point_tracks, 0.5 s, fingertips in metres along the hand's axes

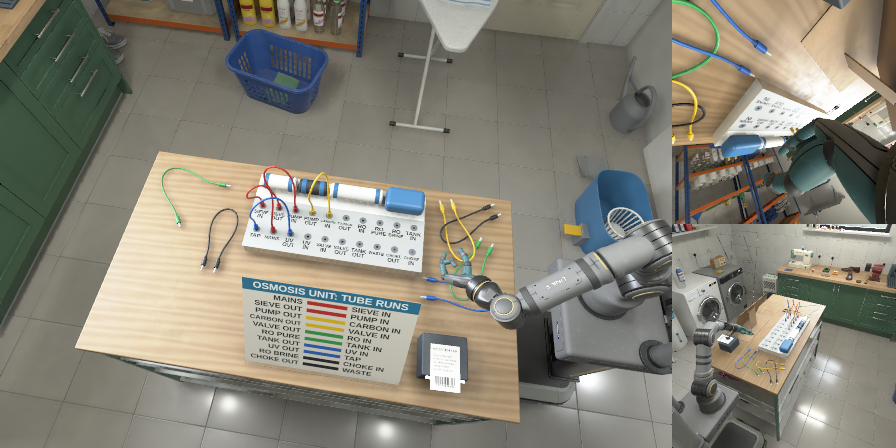R 301 78 1075, 3 -81 58, -83 30 47, 17, tips 13 19 104, 13 60 105, 5 36 62. Base. Camera 1191, 2 -45 -89
0: (458.1, 295.5, 1.005)
1: (458.5, 251.1, 1.066)
2: (444.6, 255.0, 1.083)
3 thumb: (0.013, 0.019, 0.104)
4 index: (0.013, 0.060, 0.105)
5 middle: (0.005, 0.036, 0.062)
base: (0.000, 0.000, 0.000)

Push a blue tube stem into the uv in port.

0: (469.4, 302.2, 1.051)
1: (458.7, 255.3, 1.079)
2: (448.6, 260.4, 1.108)
3 thumb: (0.013, 0.018, 0.104)
4 index: (0.012, 0.061, 0.105)
5 middle: (0.005, 0.037, 0.062)
